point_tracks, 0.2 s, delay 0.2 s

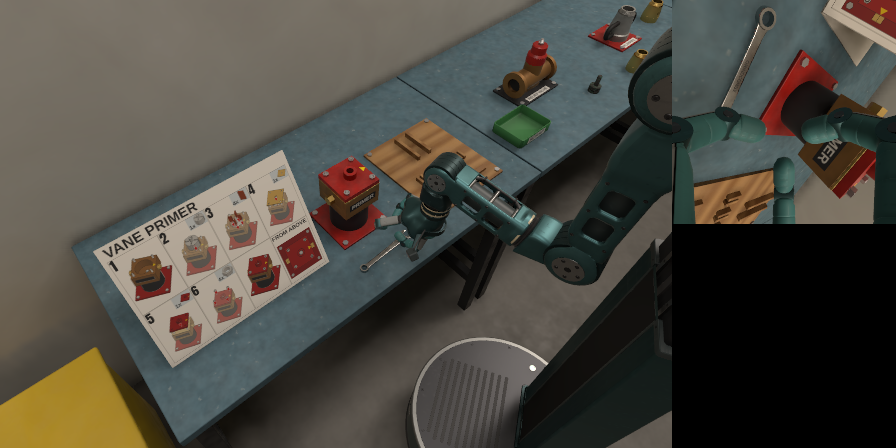R 126 5 1086, -50 17 85, -52 -85 -13, 34, tips 0 -25 137, 21 12 136, -22 13 137. Base. Camera 950, -2 -62 -78
0: (423.6, 215.7, 0.984)
1: (395.1, 235.1, 1.089)
2: (383.5, 215.4, 1.082)
3: (0.000, -0.025, 0.137)
4: (0.021, 0.012, 0.136)
5: (-0.022, 0.013, 0.137)
base: (0.000, 0.000, 0.000)

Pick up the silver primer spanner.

0: (418.1, 215.2, 0.993)
1: (393.2, 240.7, 1.094)
2: (384.5, 219.2, 1.101)
3: (0.000, -0.026, 0.137)
4: (0.022, 0.012, 0.137)
